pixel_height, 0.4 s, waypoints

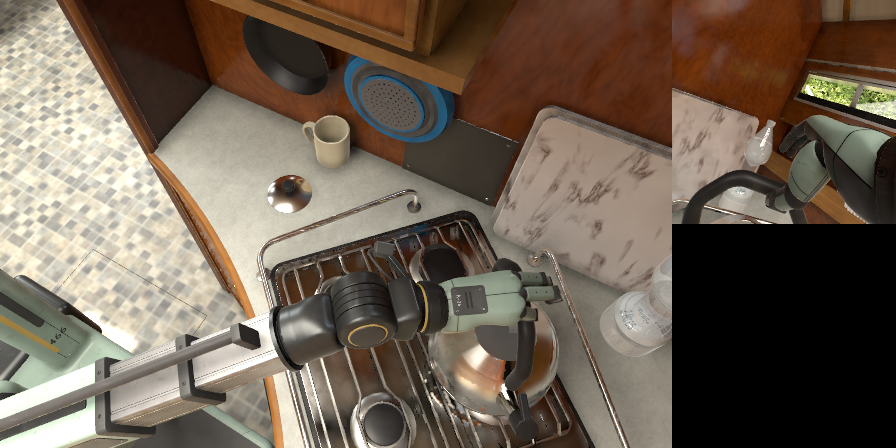R 224 672 262, 64 75 18, 77 -64 -6, 60, tips 15 10 125, 24 84 125, 7 84 125, -10 40 66. Camera 971, -3 87 49, 100 3 0

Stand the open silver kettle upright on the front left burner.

R521299299500500499499t500500500i500500500m500500500r500500500
